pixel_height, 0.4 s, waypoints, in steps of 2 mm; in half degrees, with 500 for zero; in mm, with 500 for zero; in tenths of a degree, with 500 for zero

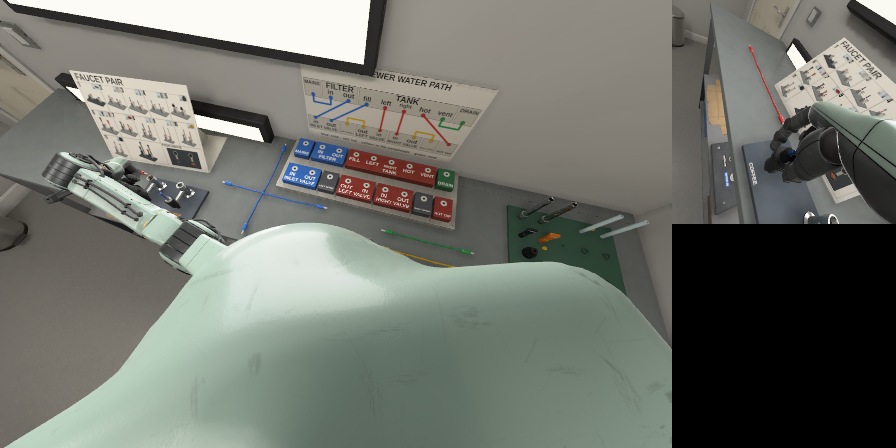R -685 651 416, 0 100 0, -50 0 87, 3, tips -1 41 149, 39 73 150, 8 53 87, -13 49 78. Base. Camera 1641, 0 91 41, 100 0 0

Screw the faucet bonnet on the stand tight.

R134189495500500500499t511500499i492499499m500500499r500500499 B500500501
